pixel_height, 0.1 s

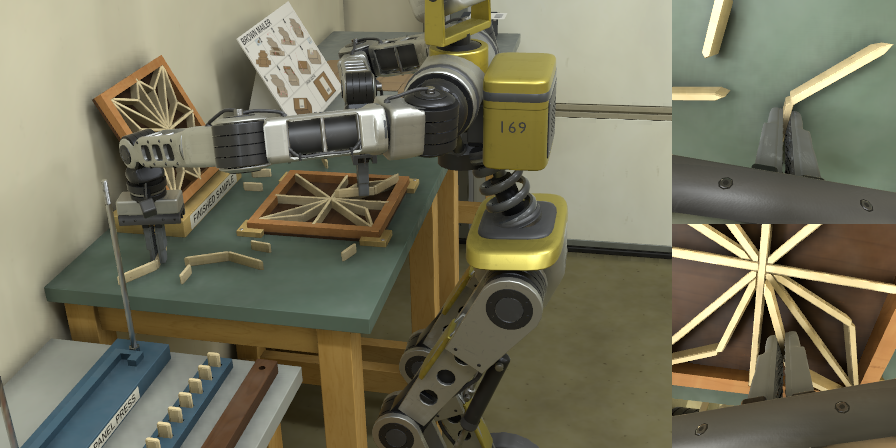R 5 777 1777, -1 100 -1, -10 1 99, 5. L -376 799 1574, 0 100 0, -100 0 5, 5. Base. Camera 815, -3 43 90, 100 6 0

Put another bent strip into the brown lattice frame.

R363189035500498499495 L158255016500500500495 B500500500
